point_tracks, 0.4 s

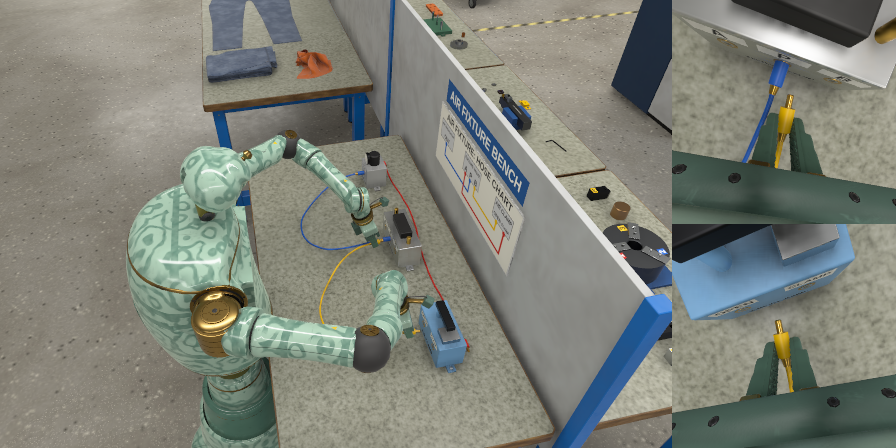R 204 301 1421, 33 67 67, 8 68 -73, 15. L 126 59 1694, 31 63 71, 29 65 -70, 14. Base. Camera 1281, -3 -73 -69
0: (397.0, 305.7, 1.342)
1: (406.3, 324.6, 1.434)
2: (408.6, 334.9, 1.409)
10: (363.0, 217.7, 1.609)
11: (374.3, 244.1, 1.682)
12: (370.8, 237.2, 1.706)
base: (0.000, 0.000, 0.000)

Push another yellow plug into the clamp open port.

0: (394.9, 303.9, 1.355)
1: (404.5, 324.3, 1.443)
2: (406.1, 330.3, 1.428)
10: (364.5, 221.3, 1.602)
11: (375.1, 246.5, 1.680)
12: (373.2, 242.4, 1.694)
